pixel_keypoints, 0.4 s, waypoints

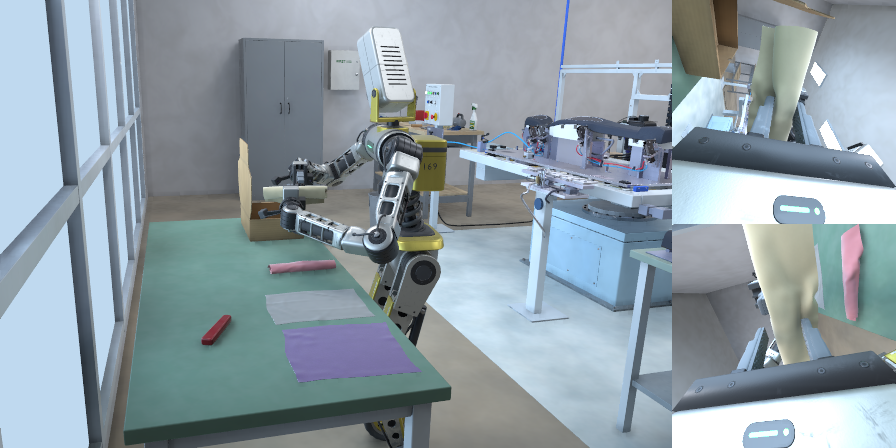R -114 -113 1910, 9 41 -91, -3 91 41, 47. L -146 -101 1884, -9 -40 91, 3 -92 -40, 28. Base. Camera 580, 2 -97 -25

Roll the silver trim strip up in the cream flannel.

R463429494464434494464463494 L454472500454443501454460499 B500500500
